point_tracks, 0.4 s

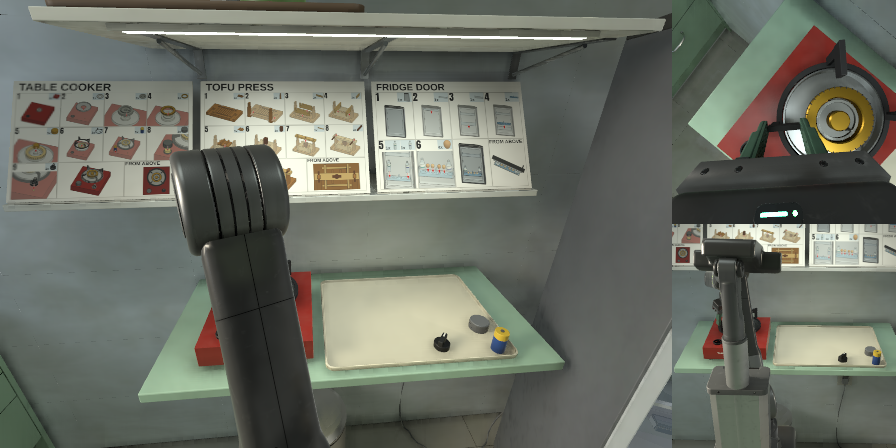R -259 170 803, -25 78 58, 65 -31 70, 45. Base. Head -5 24. Camera 619, 0 -91 -41
0: (237.5, 255.6, 0.734)
1: (222.9, 295.0, 0.781)
2: (244.9, 283.5, 0.826)
base: (0.000, 0.000, 0.000)
head: (-0.086, 0.418)

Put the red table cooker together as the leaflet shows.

0: (237.7, 257.8, 0.735)
1: (225.4, 295.9, 0.786)
2: (243.9, 285.9, 0.824)
